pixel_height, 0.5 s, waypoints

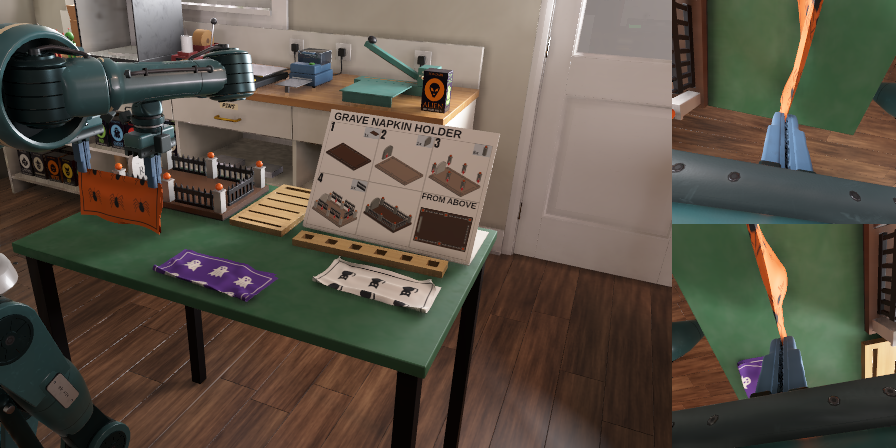R -398 490 1260, -1 100 -1, 43 1 90, 2. L -591 491 1352, 0 100 0, -42 0 -91, 2. Base. Camera 634, 1 42 91, 100 -2 0

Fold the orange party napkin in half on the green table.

R163177142501500500498 L093163141501500500498 B500500500
